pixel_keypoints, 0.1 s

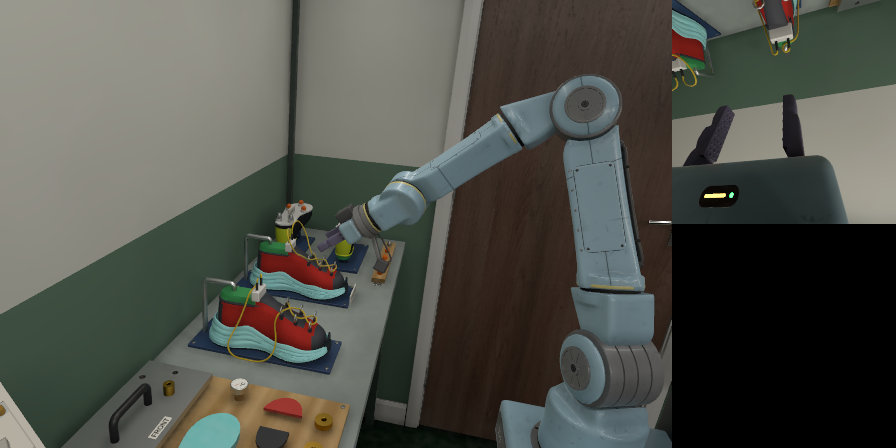R -23 43 971, -80 47 36, -23 32 -92, 60. Camera 630, 7 -94 -33

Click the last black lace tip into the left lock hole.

done
